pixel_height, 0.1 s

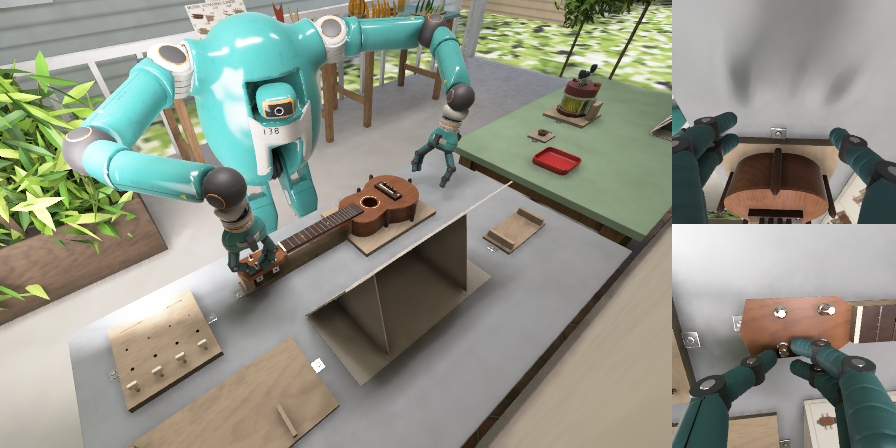R -195 561 474, 2 99 11, 80 -8 60, 12, tips 0 -15 145, 12 15 146, -12 14 146. L 275 589 851, -24 96 -16, 58 1 -81, 89, tips 0 54 145, 12 -53 147, -12 -53 147. Base. Camera 646, -2 68 73, 100 3 0

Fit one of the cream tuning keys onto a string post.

R256262092500500500499t500499500i500500500m500500500 L429174056500500500499t500500500i500500500m500500500 B500500500
